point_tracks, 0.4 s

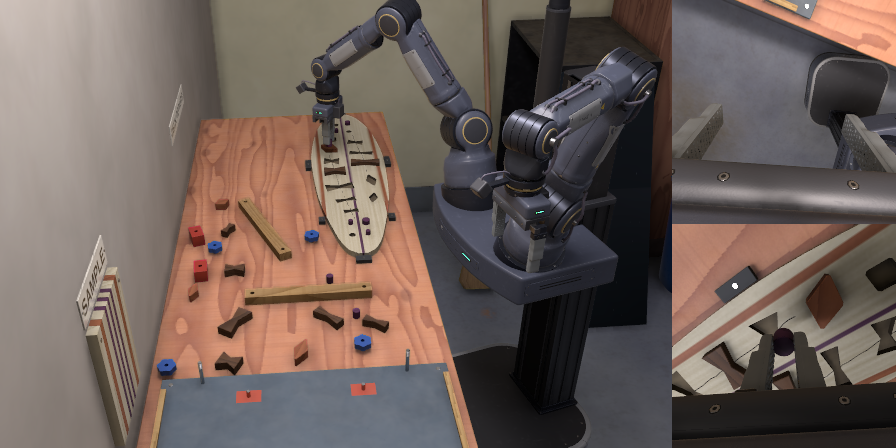R -22 -253 2225, 2 84 54, 42 -50 76, 18. L 319 41 1341, 2 84 55, -33 -51 80, 110. Base. Camera 1080, -2 -84 -54
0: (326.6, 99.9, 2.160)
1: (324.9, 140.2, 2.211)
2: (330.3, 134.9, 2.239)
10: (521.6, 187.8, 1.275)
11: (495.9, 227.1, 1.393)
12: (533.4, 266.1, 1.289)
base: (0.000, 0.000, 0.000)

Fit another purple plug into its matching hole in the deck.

0: (329.9, 86.0, 2.248)
1: (328.8, 124.4, 2.303)
2: (332.7, 120.6, 2.325)
